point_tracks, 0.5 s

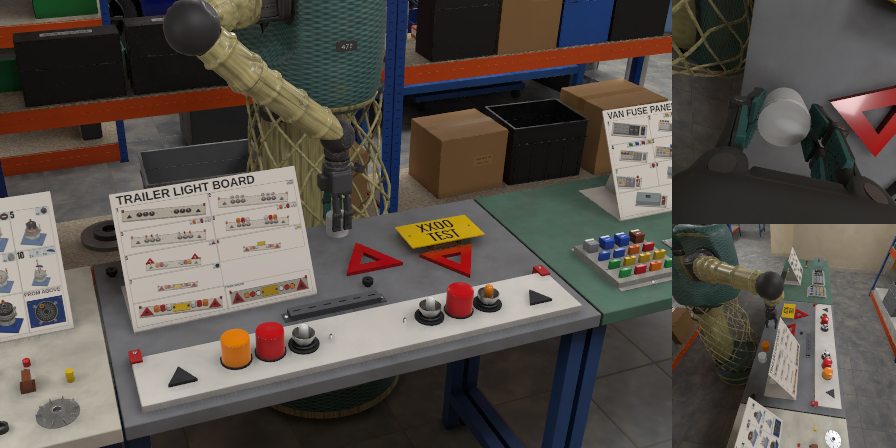R 3 -15 2087, 0 87 49, 35 46 -82, 57. Base. Camera 1058, 1 -87 -49
0: (336.3, 175.6, 2.028)
1: (331.2, 210.7, 2.118)
2: (341.5, 224.1, 2.056)
base: (0.000, 0.000, 0.000)

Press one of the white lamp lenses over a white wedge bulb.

0: (347.3, 173.4, 1.920)
1: (342.2, 211.5, 2.006)
2: (351.7, 223.5, 1.953)
